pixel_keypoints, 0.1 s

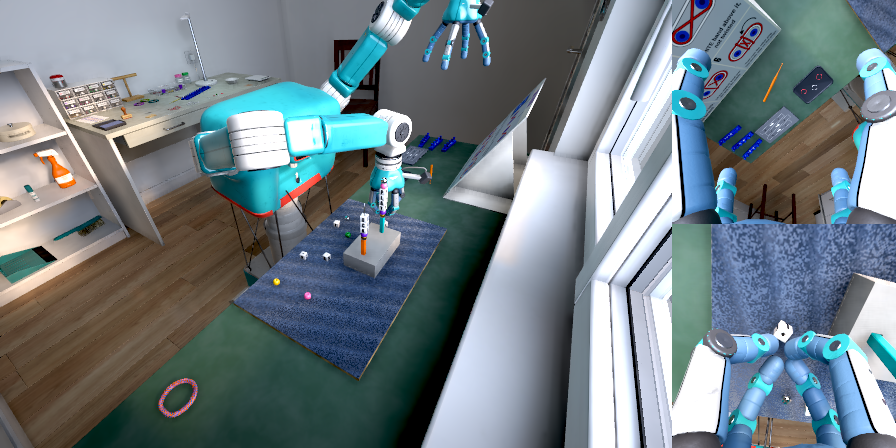R 126 -35 793, 4 80 60, -91 28 -31, 12, tips 0 -15 120, 10 0 119, 0 10 120, -9 0 119. L 289 -400 753, 5 80 60, -57 52 -64, 126, tips 0 73 123, 73 0 123, 0 -73 123, -73 0 123. Base. Camera 514, -5 -80 -60

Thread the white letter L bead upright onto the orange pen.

R550418505555477507540484502t500495503i510500504m500509504r490500504 L627162500607261500626246500
